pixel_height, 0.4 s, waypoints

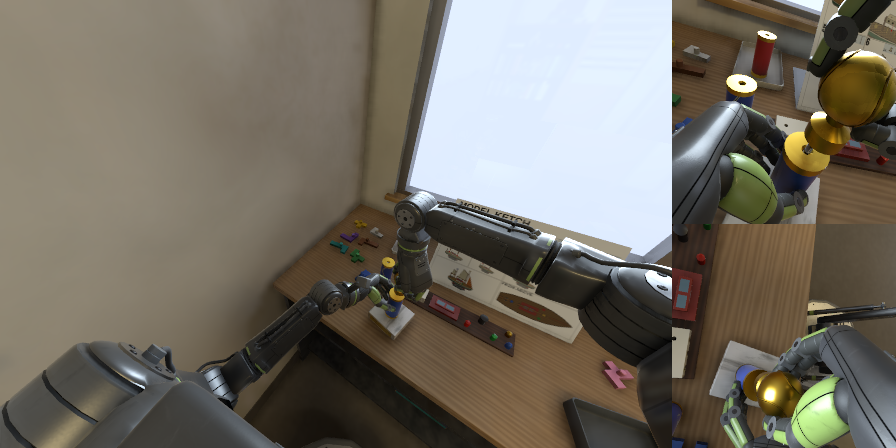R 170 479 355, -21 89 41, 42 46 -78, 33, tips 13 22 124, 24 71 125, 7 70 125, -10 43 56, -22 42 51. L 162 586 365, 77 61 -21, -27 1 -96, 33, tips 16 -22 124, 22 -70 126, 4 -69 125, -12 -63 122, -27 -66 109. Base. Head 27 39. Camera 680, 0 64 77, 100 0 0

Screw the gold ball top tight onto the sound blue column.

R400279196500500500485t503518496i498488497m499493498r500500500l500500500 L391300090500500500485t502479495i499514497m501506498r500500500l500500500 B500500500 E499500
